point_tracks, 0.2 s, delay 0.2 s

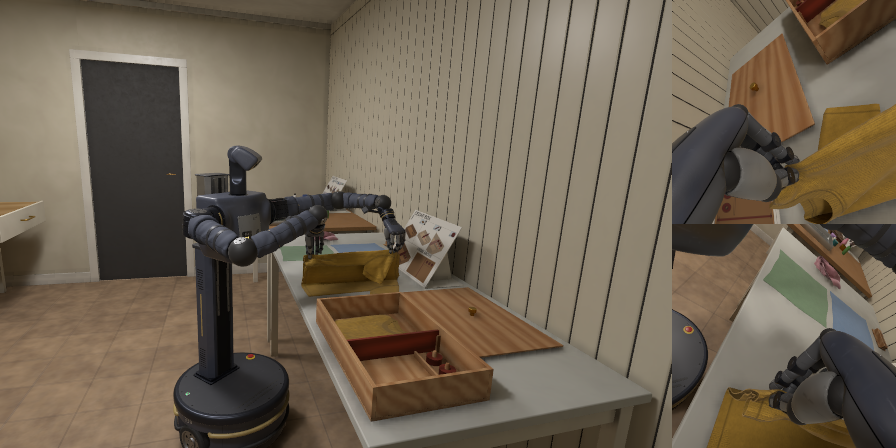R -106 125 1605, -5 96 28, -14 -28 95, 0, tips 15 37 125, 21 51 126, 4 51 126, -13 48 122, -28 49 109. L 239 112 1709, 0 99 13, -40 -12 91, 0, tips 15 -38 125, 22 -51 126, 2 -47 125, -13 -47 122, -28 -49 110. Base. Camera 605, 4 -98 -21
0: (309.7, 225.5, 1.571)
1: (309.0, 254.8, 1.595)
2: (308.6, 253.1, 1.614)
3: (0.015, 0.037, 0.125)
4: (0.021, 0.051, 0.126)
5: (0.004, 0.051, 0.126)
6: (-0.013, 0.048, 0.122)
7: (-0.028, 0.049, 0.109)
10: (391.2, 221.5, 1.693)
11: (389.4, 248.7, 1.718)
12: (391.8, 249.6, 1.700)
13: (0.015, -0.038, 0.125)
14: (0.022, -0.051, 0.126)
15: (0.002, -0.047, 0.125)
16: (-0.013, -0.047, 0.122)
17: (-0.028, -0.049, 0.110)
base: (0.000, 0.000, 0.000)

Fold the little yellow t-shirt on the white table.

0: (311.6, 230.9, 1.536)
1: (310.8, 260.3, 1.566)
2: (310.3, 258.2, 1.585)
3: (0.020, 0.079, 0.103)
4: (0.019, 0.028, 0.114)
5: (0.005, 0.041, 0.120)
6: (-0.013, 0.047, 0.122)
7: (-0.028, 0.050, 0.109)
10: (394.6, 225.9, 1.661)
11: (392.3, 253.3, 1.690)
12: (394.8, 254.4, 1.672)
13: (0.020, -0.077, 0.104)
14: (0.018, -0.028, 0.115)
15: (0.006, -0.036, 0.119)
16: (-0.013, -0.048, 0.122)
